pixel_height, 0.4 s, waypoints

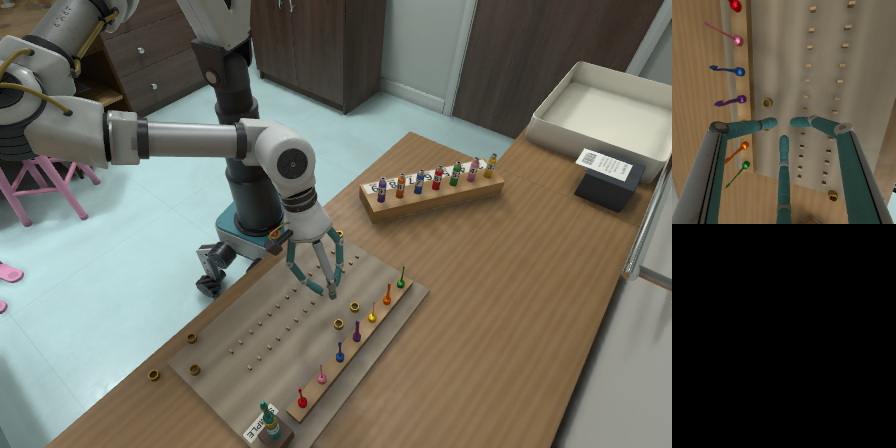R -22 663 437, 21 96 -19, -36 26 90, 24, tips 0 -18 199, 16 9 200, -16 9 199. Base. Camera 724, -1 74 67, 100 1 0

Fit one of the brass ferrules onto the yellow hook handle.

R338316044524513523499t500500500i500500500m500500500 B500500500
